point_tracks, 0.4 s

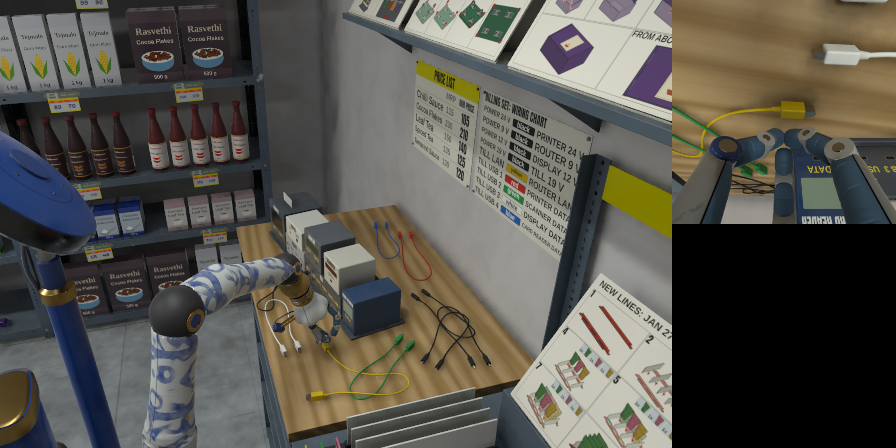R -23 286 1365, 37 73 57, 4 -63 77, 6, tips 0 -8 146, 7 5 145, -15 8 146. Base. Camera 1790, -2 -89 -46
0: (307.3, 304.5, 1.296)
1: (325.8, 338.6, 1.355)
2: (326.4, 330.6, 1.375)
3: (0.000, -0.008, 0.146)
4: (0.007, 0.005, 0.145)
5: (-0.015, 0.008, 0.146)
base: (0.000, 0.000, 0.000)

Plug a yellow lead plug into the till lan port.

0: (299.2, 310.4, 1.308)
1: (318.1, 344.8, 1.364)
2: (319.6, 336.7, 1.384)
4: (0.007, 0.004, 0.146)
5: (-0.015, 0.009, 0.146)
